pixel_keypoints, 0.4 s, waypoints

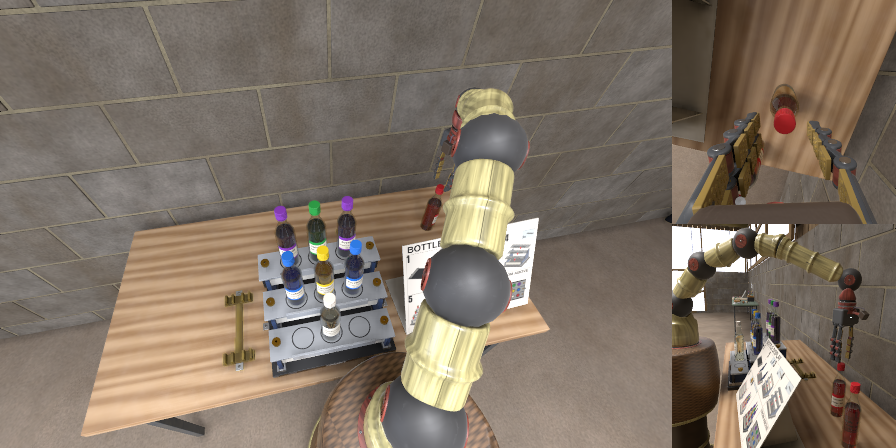R 372 -154 1046, 0 63 77, -49 -68 55, 54. Base. Camera 1716, 0 -63 -77

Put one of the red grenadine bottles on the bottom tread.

R613404533 B500500500
